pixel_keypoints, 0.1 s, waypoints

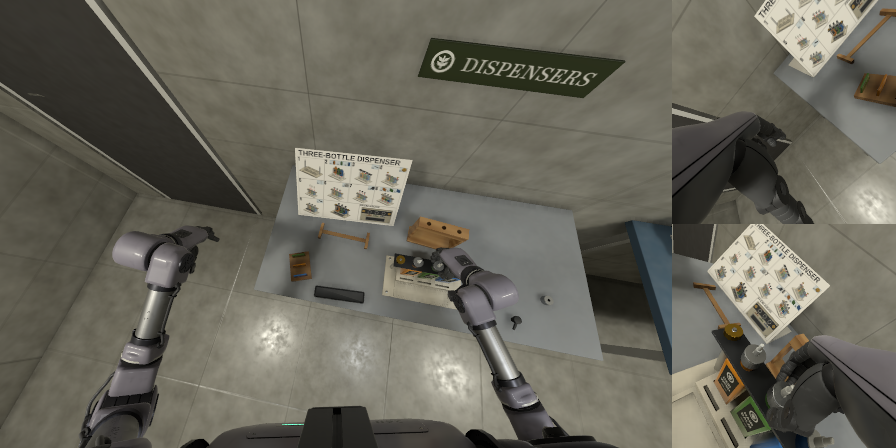R 346 142 758, 0 36 93, -22 -91 35, 33, tips 15 20 124, 22 68 125, 5 68 126, -11 40 66, -27 38 59. L -411 90 691, -22 56 80, -24 77 -60, 96, tips 15 12 123, 26 -105 124, 5 -106 125, -16 -106 122, -40 -102 103. Base. Camera 917, 0 -36 -93

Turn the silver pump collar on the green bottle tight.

R618551500602567506599556494t502524494i499490497m500488495r500500498l500500498 L355511499355567500377519499 B500500500
